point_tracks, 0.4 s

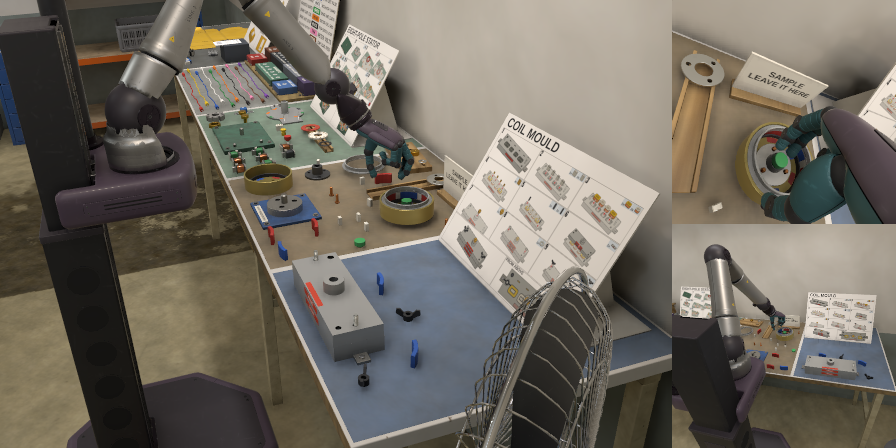R 117 -118 1530, 5 88 47, 99 1 -12, 47, tips 15 16 124, 23 78 126, 6 78 126, -10 40 66, -22 40 59. Base. Camera 706, -4 -89 -46
0: (385.5, 120.9, 1.473)
1: (371.7, 171.1, 1.534)
2: (401.3, 171.0, 1.526)
3: (0.015, 0.016, 0.124)
4: (0.023, 0.078, 0.126)
5: (0.006, 0.078, 0.126)
6: (-0.010, 0.040, 0.066)
7: (-0.022, 0.040, 0.059)
base: (0.000, 0.000, 0.000)

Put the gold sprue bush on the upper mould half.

0: (398.1, 102.0, 1.589)
1: (384.7, 150.3, 1.645)
2: (412.0, 148.3, 1.647)
